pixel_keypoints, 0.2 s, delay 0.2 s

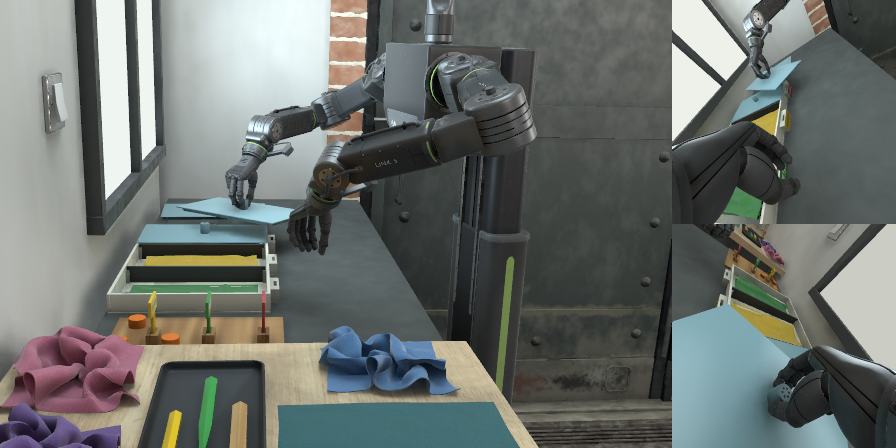R -227 -51 1789, -4 98 21, -54 15 -83, 14, tips 13 25 104, 20 52 105, 5 52 105, -9 36 47, -19 35 43. L -37 44 1396, 4 96 29, 56 22 -80, 18, tips 13 -24 104, 17 -55 105, 4 -55 105, -11 -55 102, -23 -56 92. Base. Camera 501, 3 -97 -25

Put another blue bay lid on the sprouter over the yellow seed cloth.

R397399470399472467395475473t501514496i499494498m500493497r500500500l500500500 L477442500484535502476530498t500500500i500499500m500500500r500501500l500500500 B500500500
